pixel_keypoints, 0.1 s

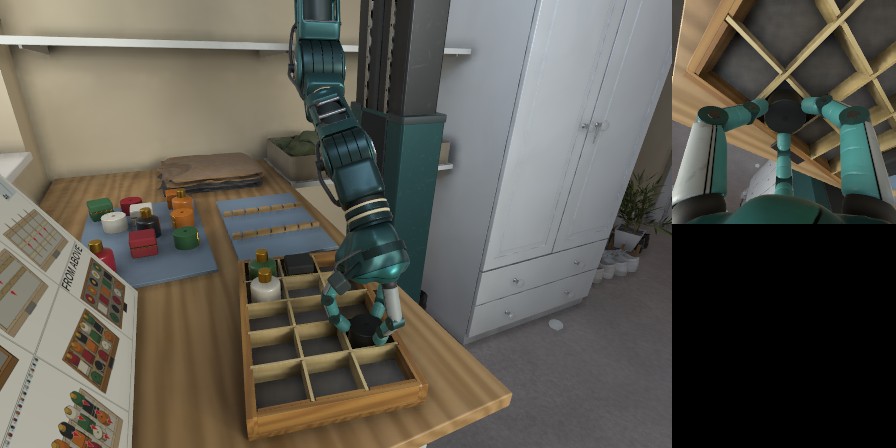R 46 145 566, -3 91 42, -50 -38 78, 46, tips 0 -30 152, 28 16 152, -28 16 152. Base. Camera 1179, 3 -91 -42

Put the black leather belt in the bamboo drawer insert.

R536538503541660513521630493t500507498i491495497m510494497 B500500500
